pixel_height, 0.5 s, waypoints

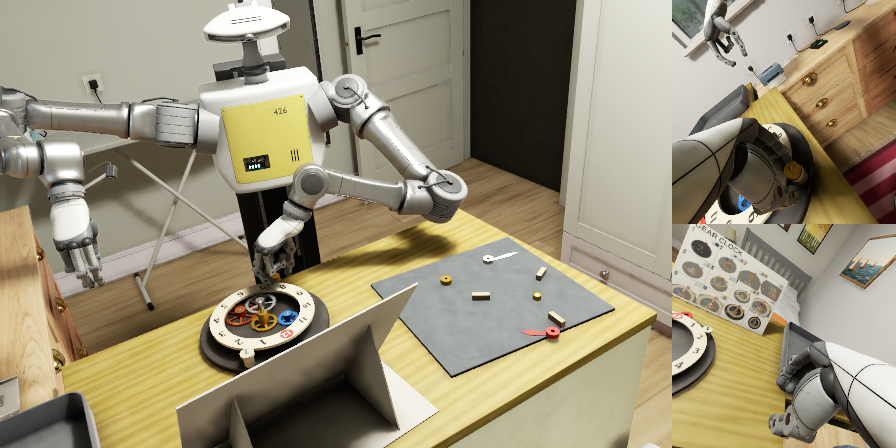R -537 553 917, 1 100 0, 25 0 -97, 38, tips 14 23 134, 26 78 135, 7 78 136, -11 43 71. L -214 698 1077, 0 100 0, 87 0 50, 30, tips 15 -28 134, 25 -77 136, 7 -73 135, -11 -44 71. Base. Camera 762, -5 48 88, 99 11 0

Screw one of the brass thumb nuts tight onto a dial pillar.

R095272209500500500501t500500500i500500500m500501500r500500499 L267272063500500500499t500501500i500503499m499500501r500500500 B500500500
